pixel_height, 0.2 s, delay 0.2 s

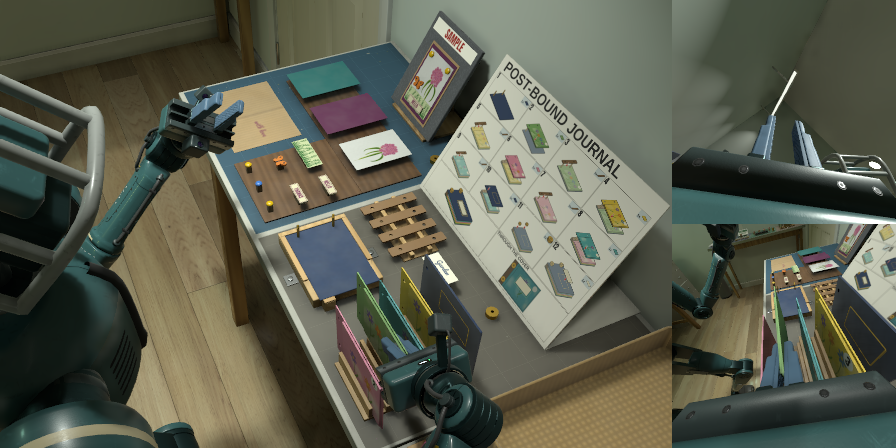R 83 881 633, -35 47 81, 91 -3 41, 4. L -160 696 934, 58 -73 -36, -81 -55 -20, 25. Base. Camera 1021, 0 71 70, 100 0 0

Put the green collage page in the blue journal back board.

R388285213497504518496 L256110321471500524500 B500500500
